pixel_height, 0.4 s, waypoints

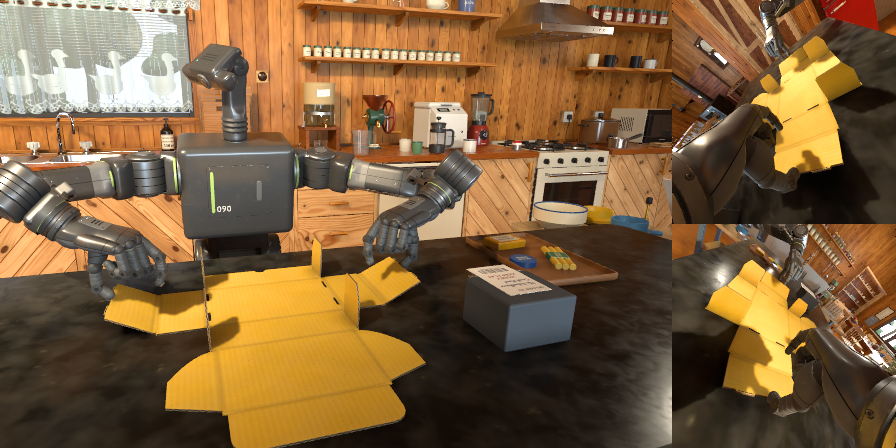R -320 300 684, 25 97 2, 96 -25 10, 45, tips 15 5 119, 15 86 119, 6 43 75, -10 40 66, -21 39 59. L 99 300 817, -22 97 -13, 84 25 48, 44, tips 14 -5 118, 15 -86 119, 6 -43 75, -10 -40 66, -21 -39 59. Base. Camera 353, 0 27 96, 100 -1 0

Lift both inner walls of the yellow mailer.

R153270079500500499492t502508498m500500500r500500500l500500500 L372250079500500501492t503492498m500500500r500500500l500500500 B500500500
